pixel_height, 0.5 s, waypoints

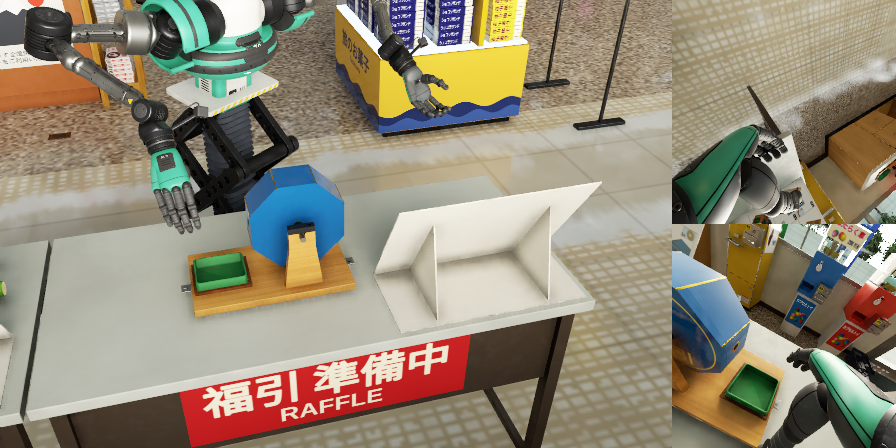R -316 779 1185, 20 98 3, 25 -2 -97, 96, tips 17 -21 118, 22 114 120, 4 114 121, -13 115 117, -28 116 93. L 294 773 1729, 61 -1 -79, -14 -99 -10, 55, tips 15 -12 124, 21 -82 125, 4 -82 125, -12 -83 121, -28 -85 110. Base. Camera 951, -1 57 82, 100 1 0

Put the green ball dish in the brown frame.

R186202186501500500500t498501500i500500500m500500499r500500500l500496504 L444097178500500500501t500500500i500501500m500500500r500499501l500500500 B500500500
